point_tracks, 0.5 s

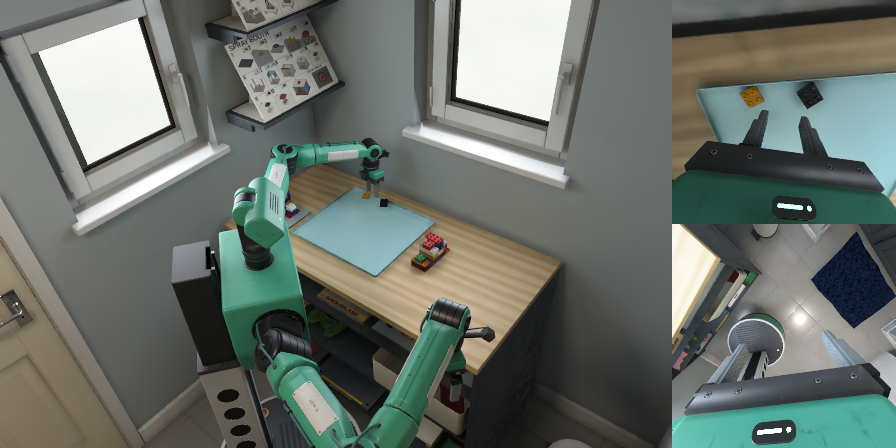R 264 366 1284, 8 78 62, 20 60 -78, 110. L 155 -138 2264, 8 79 61, 55 48 -68, 46. Base. Camera 1374, -8 -78 -62
0: (446.6, 342.6, 1.210)
1: (434.9, 353.3, 1.335)
2: (454.3, 397.4, 1.234)
10: (370.3, 166.5, 2.191)
11: (376.1, 193.9, 2.242)
12: (366.9, 187.2, 2.287)
base: (0.000, 0.000, 0.000)

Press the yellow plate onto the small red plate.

0: (446.6, 342.5, 1.210)
1: (434.9, 353.2, 1.334)
2: (454.3, 397.3, 1.233)
10: (364.5, 163.7, 2.228)
11: (372.3, 189.4, 2.286)
12: (359.3, 185.5, 2.318)
